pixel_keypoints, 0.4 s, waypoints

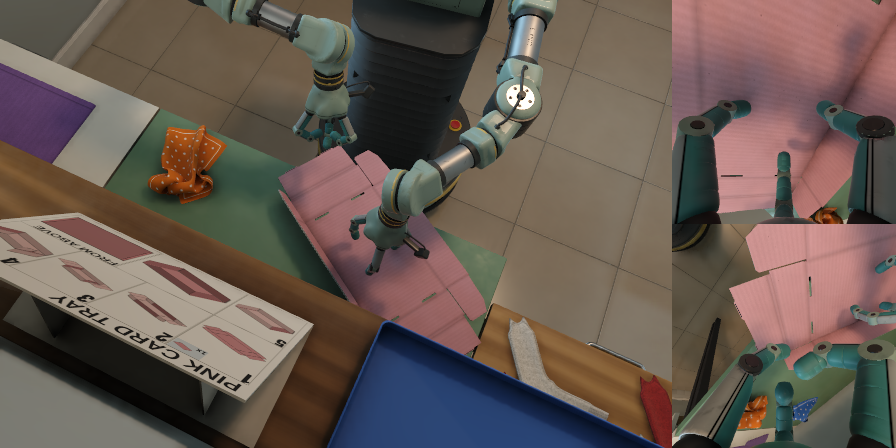R -20 -177 1244, -3 70 71, -18 69 -70, 10, tips 0 0 147, 17 10 108, -16 10 108. L 82 56 1233, -18 48 86, -19 84 -51, 83, tips 0 49 147, 43 -25 147, -43 -25 147. Base. Camera 1191, 3 -39 -92

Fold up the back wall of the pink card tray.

R491308500491371502489385498t500500500i500500500m500500500 L554507494521574486548527494t500501500i500500500m500500500 B500500500
